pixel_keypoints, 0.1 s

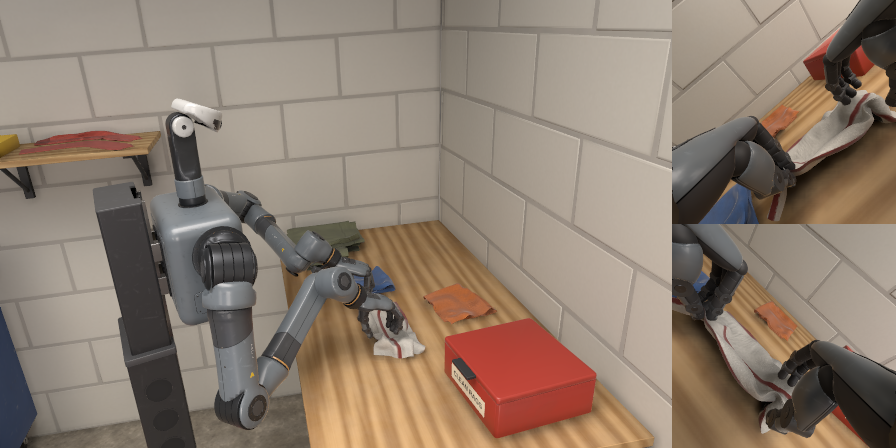R 117 278 1386, 17 90 41, 90 -30 31, 44, tips 17 17 124, 26 77 125, 6 77 125, -15 77 121. L 83 213 1535, 27 90 35, -96 26 8, 0, tips 16 -34 124, 24 -49 125, 6 -48 125, -13 -48 121. Base. Camera 844, -6 -93 -37

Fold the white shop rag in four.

R537596500531661499554646501t500499500i500501500m500500500r500500500 L517553500t507457477i498524487m500513493r500500500 B500500500
